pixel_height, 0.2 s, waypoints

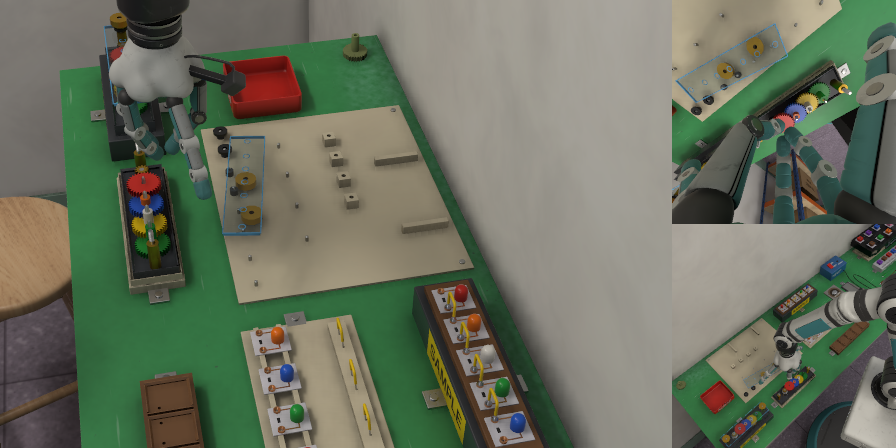R -201 780 1025, -5 100 -1, -97 -5 -22, 6, tips 0 -12 147, 112 -36 129, 6 6 148, -8 10 147, -113 -36 129. Base. Camera 904, 1 66 75, 100 -1 0

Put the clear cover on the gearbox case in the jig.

R166135132501502494522t500488500i500500500m508513499r494509500l500500500
